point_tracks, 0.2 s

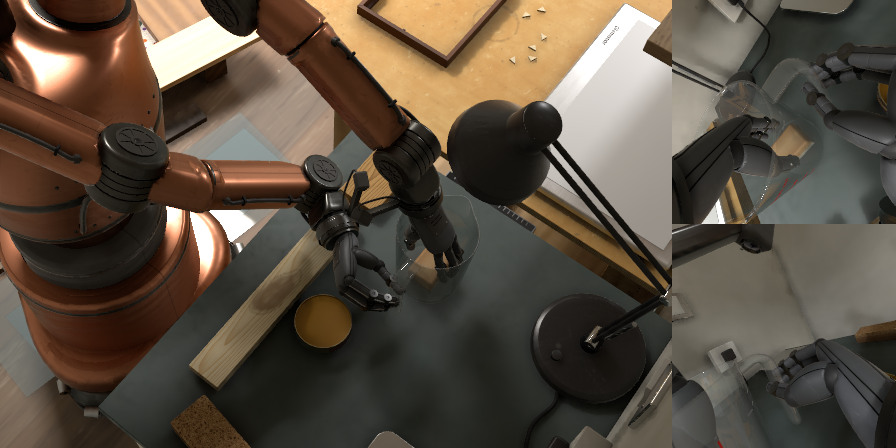R 83 101 1401, 86 50 -7, -45 69 -57, 5, tips 13 29 104, 17 49 105, 4 46 106, -11 42 102. L 118 37 1462, -25 26 93, -74 -67 -1, 57, tips 12 -33 105, 19 -101 99, 3 -104 102, -12 -101 98. Camera 2282, 1 -46 -89
0: (321.0, 251.3, 1.410)
1: (396.8, 287.2, 1.408)
2: (389.5, 300.0, 1.394)
3: (0.013, 0.029, 0.104)
4: (0.017, 0.049, 0.105)
5: (0.004, 0.046, 0.106)
6: (-0.011, 0.042, 0.102)
10: (442.0, 227.3, 1.350)
11: (395.0, 230.4, 1.462)
12: (433.0, 265.0, 1.463)
13: (0.012, -0.033, 0.105)
14: (0.019, -0.101, 0.099)
15: (0.003, -0.104, 0.102)
16: (-0.012, -0.101, 0.098)

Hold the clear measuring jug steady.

0: (320.7, 251.1, 1.410)
1: (395.9, 288.2, 1.406)
2: (390.1, 298.4, 1.395)
3: (0.013, 0.043, 0.099)
4: (0.018, 0.043, 0.102)
5: (0.004, 0.039, 0.103)
6: (-0.011, 0.041, 0.101)
10: (441.2, 234.6, 1.369)
11: (394.4, 236.6, 1.480)
12: (431.7, 270.9, 1.481)
14: (0.019, -0.100, 0.099)
